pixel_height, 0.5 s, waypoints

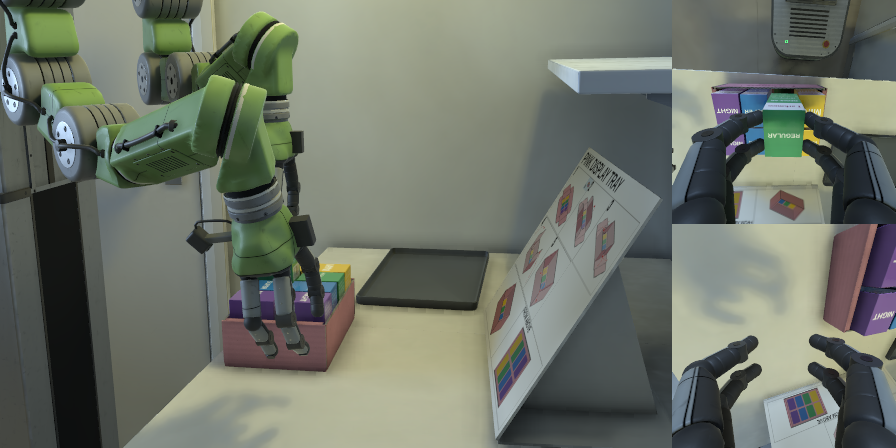R -55 298 838, 21 95 23, 21 -27 94, 56, tips 19 -36 146, 18 36 147, -18 37 147, -18 -36 146. L -97 235 1107, 0 100 0, 21 0 98, 41, tips 18 28 146, 18 -29 146, -18 -29 146, -18 28 146. Base. Camera 405, -1 21 98, 100 2 0

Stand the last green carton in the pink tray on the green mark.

R293325106500500500499t500499500i500500500m500500500r500500500 L274255119500500500486t500494499i500510498m500510498r500490498 B500500500
